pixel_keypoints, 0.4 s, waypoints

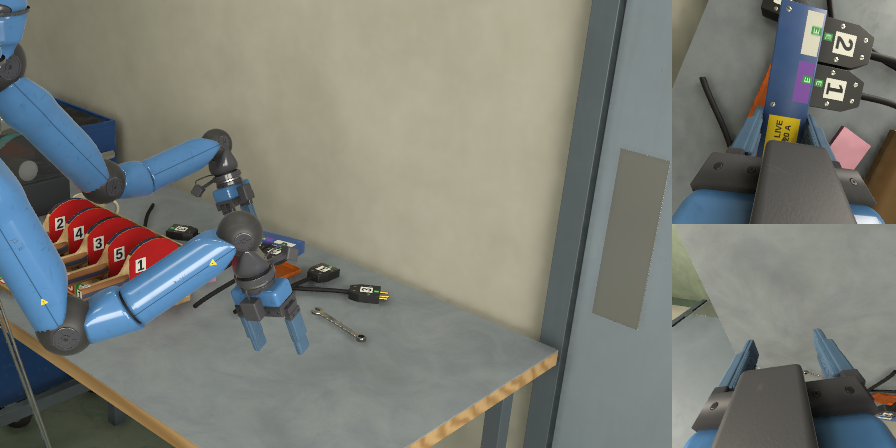R -98 207 1680, 27 86 44, -85 0 52, 80. L -214 22 2309, 31 94 14, -46 28 -85, 56. Base. Camera 959, 6 -93 -37

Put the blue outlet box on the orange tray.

R423590500 L393444507401520507417510502 B500500500
